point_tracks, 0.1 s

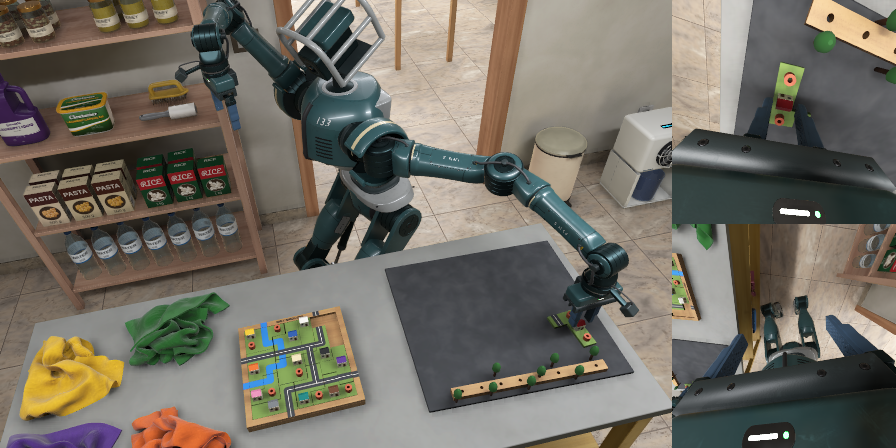R -286 -286 1329, 8 72 69, -51 -56 65, 110. L 587 227 1209, 7 72 69, -96 23 -14, 32. Base. Camera 1090, -8 -72 -69
0: (215.4, 71.6, 1.246)
1: (235.7, 124.8, 1.287)
2: (217.3, 103.9, 1.371)
10: (594.7, 286.0, 1.126)
11: (570.7, 320.6, 1.205)
12: (590.2, 315.0, 1.212)
base: (0.000, 0.000, 0.000)

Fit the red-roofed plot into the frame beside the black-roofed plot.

0: (215.4, 71.6, 1.246)
1: (235.8, 124.8, 1.287)
2: (217.4, 103.9, 1.371)
10: (593.3, 290.1, 1.134)
11: (569.5, 324.3, 1.213)
12: (588.9, 318.7, 1.220)
